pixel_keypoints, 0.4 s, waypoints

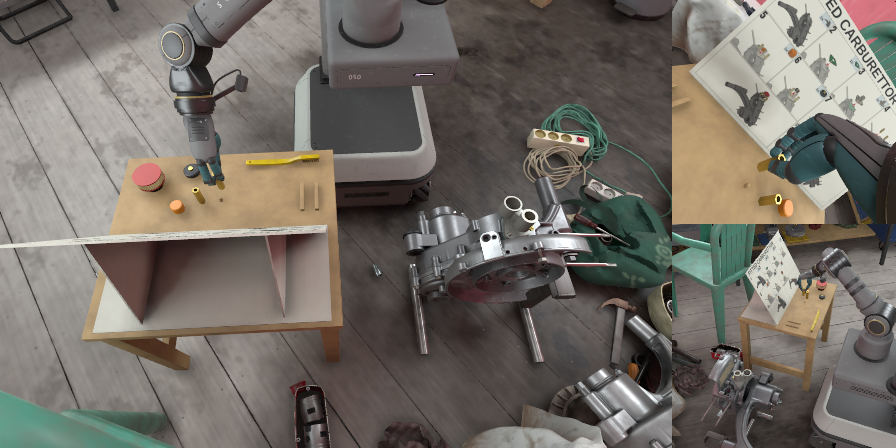R -222 -94 714, -2 52 85, 6 85 -52, 4, tips 13 31 104, 20 45 105, 5 49 105. Base. Camera 1099, -1 -48 -88

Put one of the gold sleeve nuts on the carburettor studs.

R477348494475432469476441469t501510497i499496499m500494497 B500500500
